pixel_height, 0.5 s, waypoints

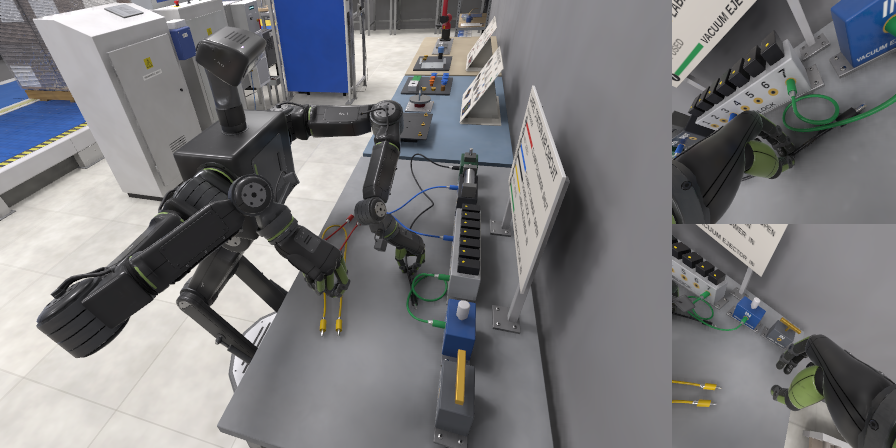R -60 503 462, 0 100 0, 93 0 -37, 24, tips 16 27 124, 24 66 125, 6 66 125, -10 40 66, -21 39 59. L 151 734 720, 0 100 0, -100 0 3, 2, tips 15 -36 125, 24 -54 126, 6 -53 125, -10 -40 66, -22 -39 59. Base. Camera 749, -5 61 79, 100 8 0

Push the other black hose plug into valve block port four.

R324285246500500500499t500500500i500500500m501501500r500500500l500500500 L408268014500500500498t500489498i500507499m499506499r500500500l501500500 B500500500
